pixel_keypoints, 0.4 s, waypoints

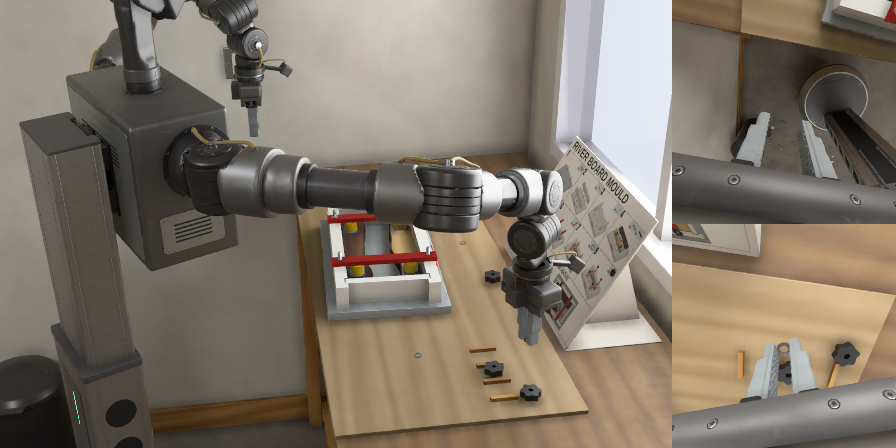R 349 201 1665, 5 89 45, 46 38 -80, 14. L -191 -224 2151, 4 89 45, 5 45 -89, 32. Base. Camera 1904, -4 -89 -45

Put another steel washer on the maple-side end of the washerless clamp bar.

R638493569633572563639578571 L414283500 B500500500
